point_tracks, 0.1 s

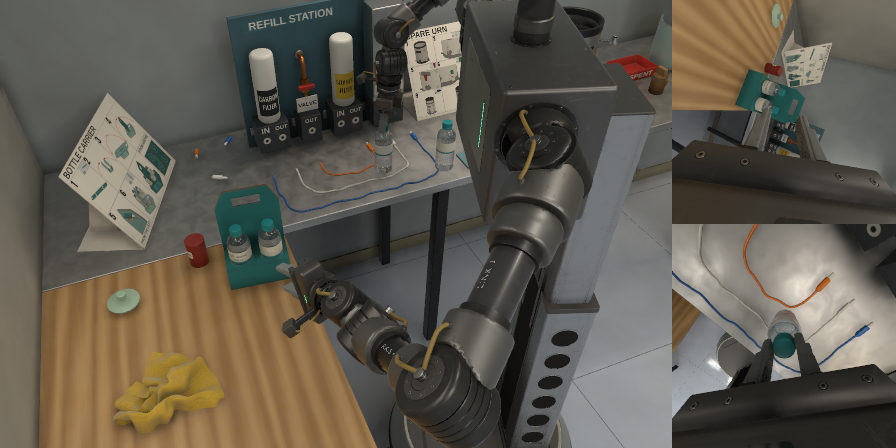R 142 -295 1802, -5 73 68, 23 -66 72, 30. L -97 107 1189, -57 -17 80, -28 -88 -39, 36. Base. Camera 1144, -5 -75 -66
0: (386.8, 89.4, 1.720)
1: (380.9, 129.2, 1.784)
2: (383.8, 120.2, 1.820)
10: (319.4, 293.2, 1.093)
11: (281.4, 265.1, 1.178)
12: (290.2, 288.7, 1.200)
base: (0.000, 0.000, 0.000)

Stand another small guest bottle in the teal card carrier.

0: (386.9, 89.4, 1.720)
1: (381.1, 128.7, 1.786)
2: (383.8, 120.7, 1.818)
10: (319.3, 293.2, 1.092)
11: (281.3, 265.1, 1.178)
12: (290.1, 288.7, 1.199)
